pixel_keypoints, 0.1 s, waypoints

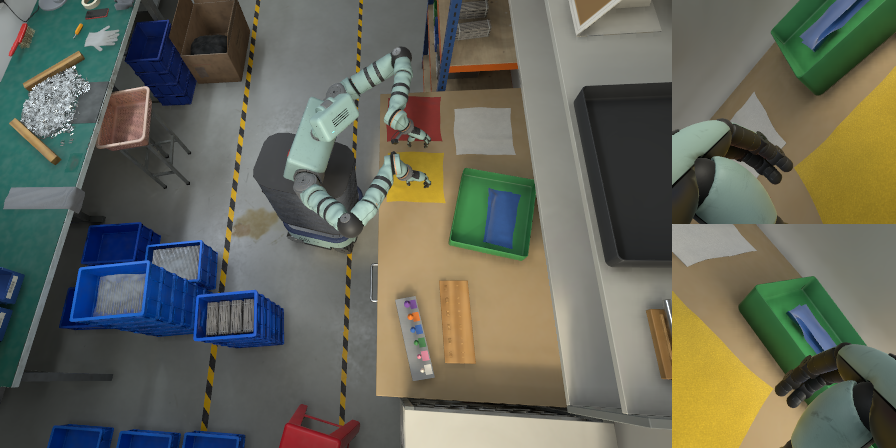R 332 -164 1617, 13 36 92, 99 3 -16, 51, tips 13 7 105, 18 71 106, 3 72 105. L 348 -336 1681, 13 36 92, -99 -3 15, 51, tips 13 -7 105, 18 -71 106, 3 -71 106. Base. Camera 1592, -13 -36 -92

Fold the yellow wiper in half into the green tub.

R581418501569439502589439500t500500500i500500500m500500500 L581357501570381502590381500t500500500i500500500m500501500 B499501500
